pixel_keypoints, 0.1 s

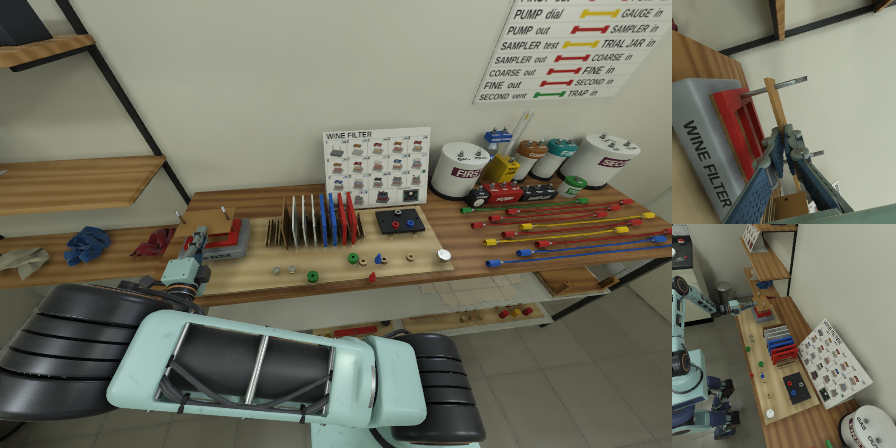R -404 29 677, -14 -72 68, 0 -68 -73, 4. Base. Camera 638, 0 -69 -73

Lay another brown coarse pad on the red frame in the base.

R359570529371522521369518531 B500500500
